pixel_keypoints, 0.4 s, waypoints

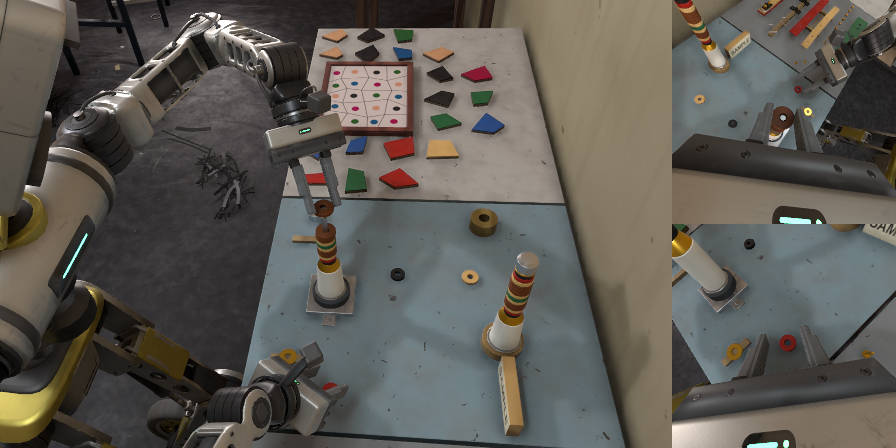R -15 238 867, 48 5 87, 77 44 -45, 45. L -20 -32 854, 28 96 7, -94 29 -20, 29. Base. Camera 848, -5 -67 -74

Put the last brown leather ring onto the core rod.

R445755500473713500506749500 L464354496479473505492468498 B500500500
